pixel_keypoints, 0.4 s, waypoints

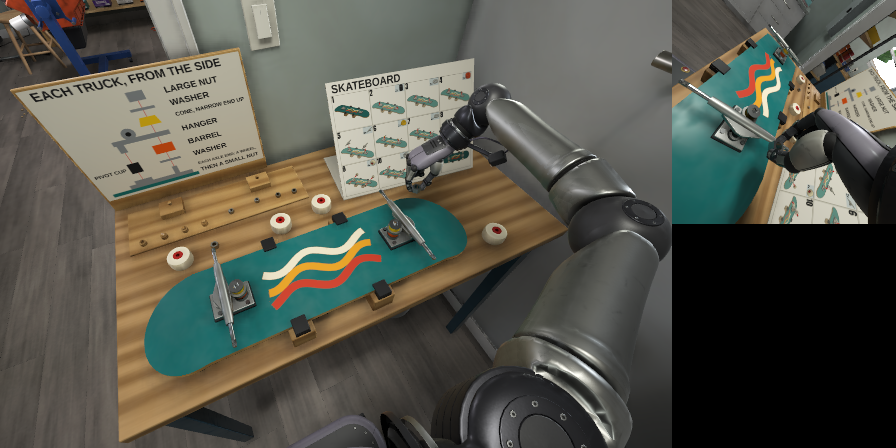R 177 -81 660, 0 61 79, -98 14 -11, 4, tips 13 29 104, 13 53 105, 6 38 53, -8 36 47. Base. Head -25 52. Camera 635, 0 -62 -79

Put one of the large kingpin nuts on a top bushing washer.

R574384431563452445558458437t502515494i503485495m500500500r500500500 B500500500
